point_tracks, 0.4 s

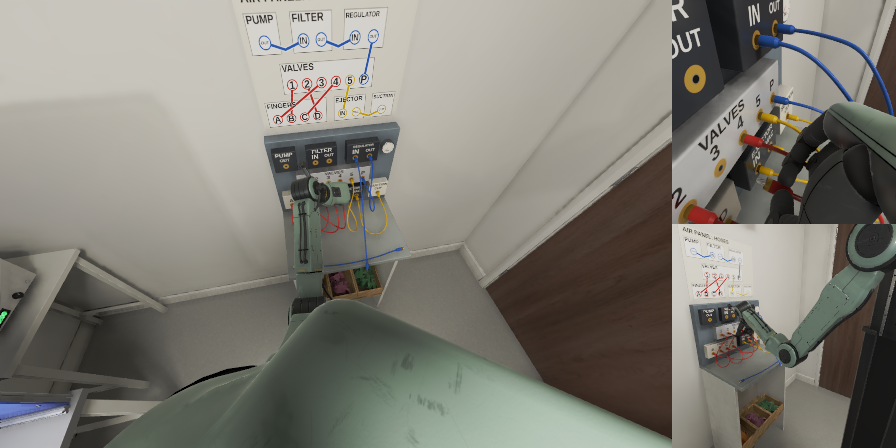R -15 -110 918, -19 11 98, 96 -16 21, 0, tips 24 42 128, 26 66 130, 8 54 76, -14 52 68. Base. Head -65 52. Camera 1625, 0 -62 -79
0: (337.2, 187.2, 0.800)
1: (328.7, 195.5, 0.916)
2: (333.6, 194.8, 0.920)
3: (0.024, 0.042, 0.128)
4: (0.026, 0.066, 0.130)
5: (0.008, 0.054, 0.076)
6: (-0.014, 0.052, 0.068)
base: (0.000, 0.000, 0.000)
head: (-1.142, 0.907)

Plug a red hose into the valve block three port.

0: (334.6, 183.4, 0.822)
1: (328.0, 192.5, 0.938)
2: (332.9, 192.2, 0.941)
3: (0.025, 0.059, 0.120)
4: (0.028, 0.051, 0.121)
base: (0.000, 0.000, 0.001)
head: (-1.141, 0.907)
